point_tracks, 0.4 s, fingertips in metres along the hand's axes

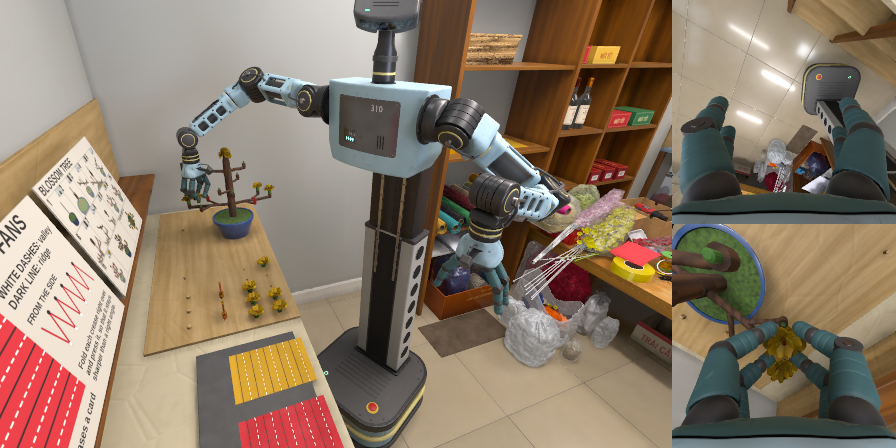R -527 -107 1322, -2 88 47, -40 43 -81, 14, tips 19 -14 129, 19 16 130, -19 14 130, -19 -16 131. L 286 141 739, -2 88 47, -76 -32 57, 112, tips 19 66 131, 19 -66 131, -19 -66 131, -19 66 131. Base. Camera 751, 2 -88 -47
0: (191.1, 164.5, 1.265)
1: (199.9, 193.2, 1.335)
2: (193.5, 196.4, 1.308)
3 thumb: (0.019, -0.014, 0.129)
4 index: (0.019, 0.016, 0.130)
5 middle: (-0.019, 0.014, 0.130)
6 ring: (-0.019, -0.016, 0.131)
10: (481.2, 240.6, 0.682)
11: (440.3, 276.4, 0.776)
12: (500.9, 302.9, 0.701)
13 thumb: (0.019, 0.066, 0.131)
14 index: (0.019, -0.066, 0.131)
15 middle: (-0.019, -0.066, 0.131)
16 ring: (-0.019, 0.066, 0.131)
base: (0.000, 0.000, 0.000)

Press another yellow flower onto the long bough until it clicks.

0: (192.7, 167.1, 1.269)
1: (200.2, 196.3, 1.333)
2: (196.4, 198.2, 1.317)
3 thumb: (0.019, -0.009, 0.127)
4 index: (0.020, 0.000, 0.124)
5 middle: (-0.018, 0.004, 0.126)
6 ring: (-0.018, 0.002, 0.123)
10: (481.3, 240.7, 0.682)
11: (440.3, 276.4, 0.776)
12: (500.9, 302.9, 0.701)
